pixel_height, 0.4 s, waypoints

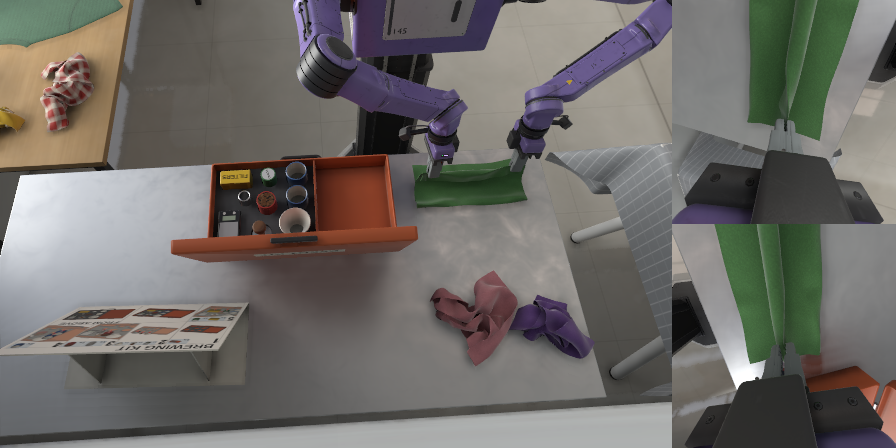R 250 1048 612, 2 98 -21, 13 -21 -97, 8. L 471 1047 626, 1 98 -21, -4 21 98, 3. Base. Camera 1111, -1 92 40, 100 1 0

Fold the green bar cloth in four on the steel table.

R429169030495491502498 L509164031496507498499
